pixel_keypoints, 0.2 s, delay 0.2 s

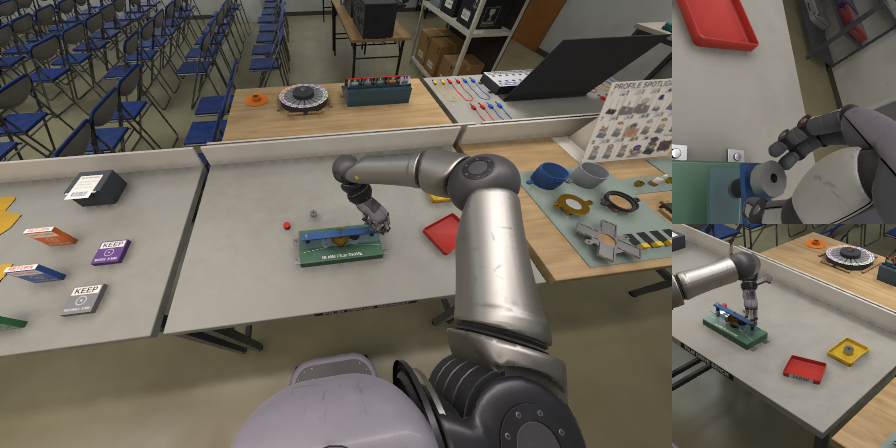R 112 5 662, 0 57 82, 82 47 -32, 35, tips 13 15 104, 20 63 105, 6 62 105, -8 34 55. Base. Head -8 55. Camera 1450, 0 -57 -82

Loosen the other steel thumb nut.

R543461500537489513537514486t500500500i500500500r500500500 B500500500 E500499
